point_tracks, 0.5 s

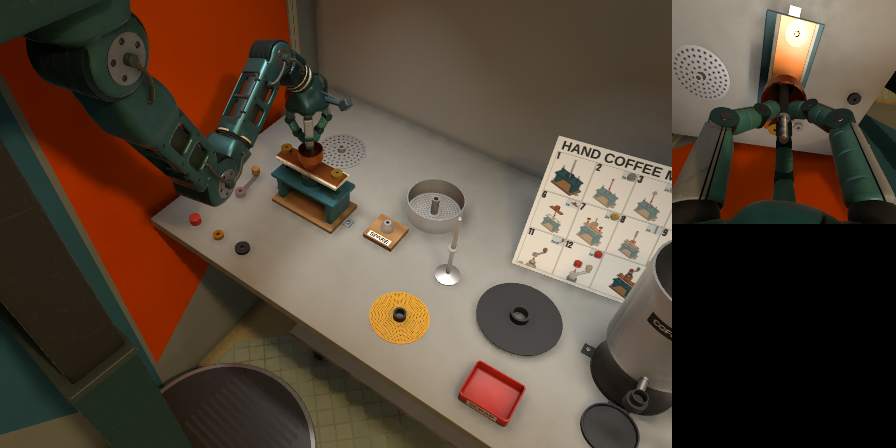R -59 -191 1246, 2 66 75, -82 44 -36, 9, tips 0 -14 152, 11 6 152, -10 6 152. Base. Camera 1774, -2 -66 -75
0: (305.2, 92.8, 1.155)
1: (313.9, 135.1, 1.251)
2: (302.9, 140.1, 1.240)
3: (0.000, -0.014, 0.152)
4: (0.011, 0.006, 0.152)
5: (-0.010, 0.006, 0.152)
base: (0.000, 0.000, 0.000)

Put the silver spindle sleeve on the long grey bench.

0: (304.1, 78.0, 1.128)
1: (311.3, 123.2, 1.222)
2: (303.6, 126.6, 1.215)
3: (0.000, -0.006, 0.149)
4: (0.001, 0.000, 0.146)
5: (0.000, 0.000, 0.146)
